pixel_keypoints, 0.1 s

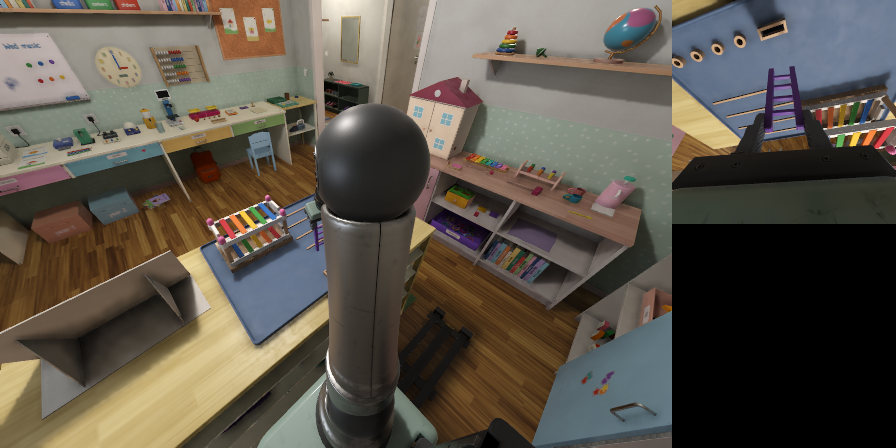R -51 -4 751, -20 45 87, -86 34 -37, 47. Base. Camera 733, 0 -75 -67

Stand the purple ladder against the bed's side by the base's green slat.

R474453499478479496462488501
